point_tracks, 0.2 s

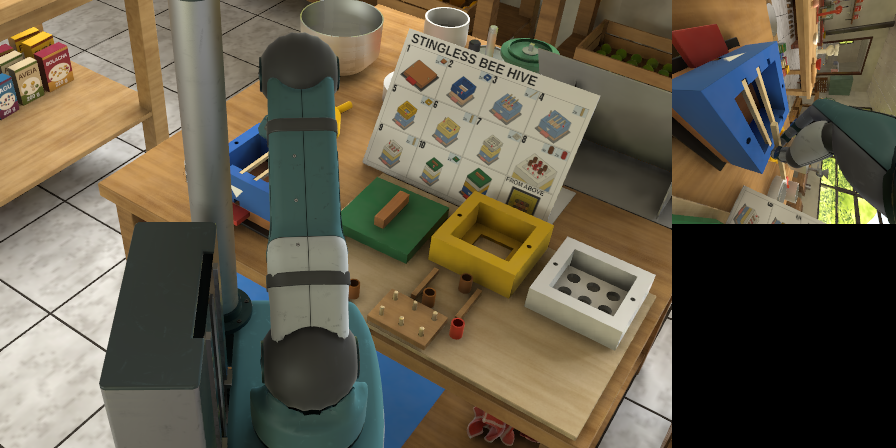R -78 -152 1558, 43 25 87, -73 -47 50, 0, tips 15 39 124, 16 57 126, 6 45 63. Base. Camera 1053, 4 -75 -66
0: (263.6, 123.0, 1.454)
1: (298.6, 147.1, 1.553)
2: (291.4, 142.8, 1.563)
3: (0.015, 0.039, 0.124)
4: (0.016, 0.057, 0.126)
5: (0.006, 0.045, 0.063)
base: (0.000, 0.000, 0.000)

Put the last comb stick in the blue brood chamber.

0: (262.8, 123.0, 1.454)
1: (298.1, 147.1, 1.553)
2: (290.8, 142.7, 1.563)
3: (0.017, 0.050, 0.120)
4: (0.018, 0.047, 0.122)
base: (0.007, 0.000, 0.082)
